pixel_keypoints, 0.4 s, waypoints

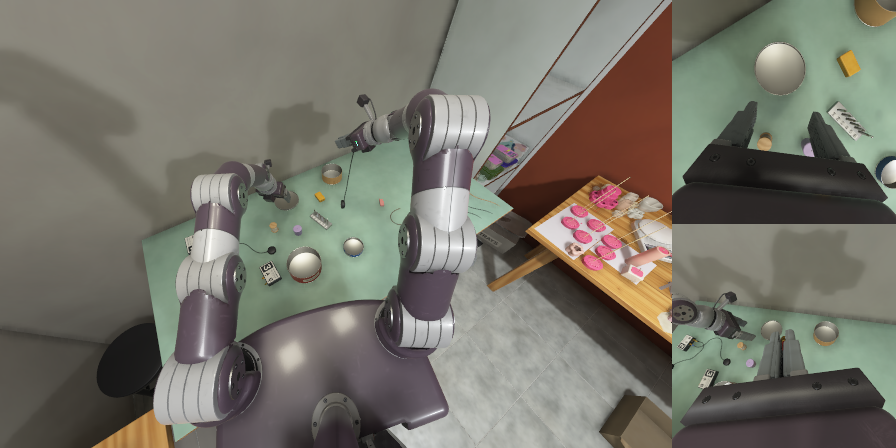R 18 -269 736, -65 -8 75, 60 -67 45, 8. L -237 -109 927, 5 21 98, 99 12 -8, 72. Base. Camera 841, 0 -56 -83

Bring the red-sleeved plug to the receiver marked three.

R532365500503379503506375497 L432443500 B499501495
